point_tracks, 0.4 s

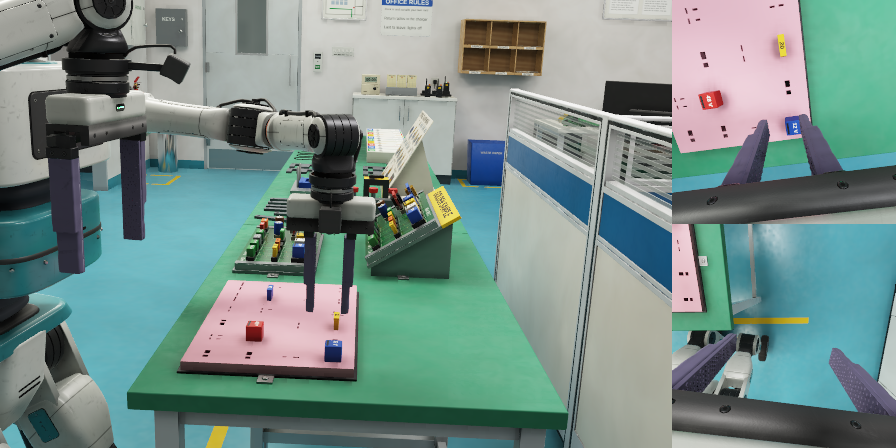R -256 22 802, -3 97 24, -19 23 -96, 128. L -13 122 1108, -4 97 24, 100 5 -3, 42. Base. Camera 1280, 3 -97 -24
0: (99.5, 135.0, 0.773)
1: (134.8, 227.5, 0.872)
2: (68.2, 261.3, 0.731)
10: (329.7, 226.7, 1.079)
11: (346.6, 303.3, 1.107)
12: (306.6, 301.2, 1.109)
base: (0.000, 0.000, 0.000)

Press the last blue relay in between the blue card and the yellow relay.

0: (99.5, 134.9, 0.773)
1: (134.8, 227.4, 0.872)
2: (68.3, 261.3, 0.731)
10: (335.2, 246.8, 1.061)
11: (353.2, 324.3, 1.088)
12: (312.5, 322.5, 1.090)
